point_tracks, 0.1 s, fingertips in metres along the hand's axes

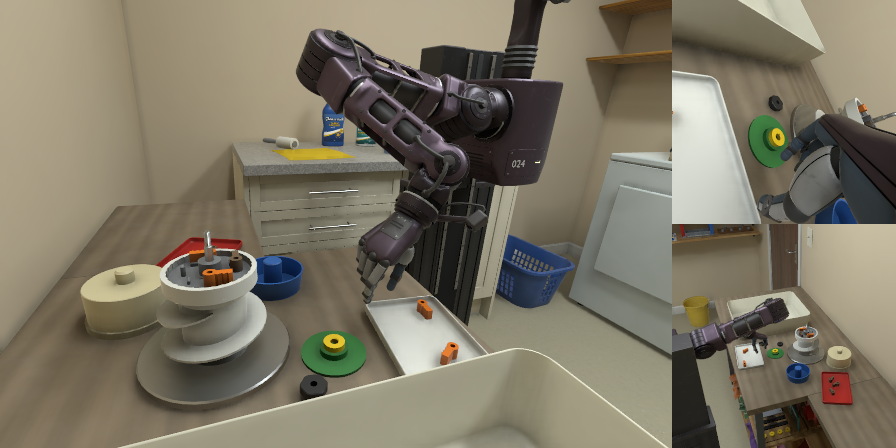R 66 99 523, -17 87 46, -72 21 -66, 26, tips 13 13 104, 13 66 105, 6 37 62, -8 34 55, -18 32 50. Base. Camera 1139, 4 -94 -34
0: (400.1, 219.0, 0.467)
1: (388.8, 284.3, 0.538)
2: (369.2, 294.7, 0.507)
3 thumb: (0.013, 0.013, 0.104)
4 index: (0.013, 0.066, 0.105)
5 middle: (0.006, 0.037, 0.062)
6 ring: (-0.008, 0.034, 0.055)
7 little: (-0.018, 0.032, 0.050)
base: (0.000, 0.000, 0.000)

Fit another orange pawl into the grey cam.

0: (424.7, 228.4, 0.450)
1: (407.8, 293.8, 0.522)
2: (389.7, 305.7, 0.490)
3 thumb: (0.013, 0.012, 0.104)
4 index: (0.012, 0.067, 0.105)
5 middle: (0.006, 0.036, 0.061)
7 little: (-0.017, 0.032, 0.049)
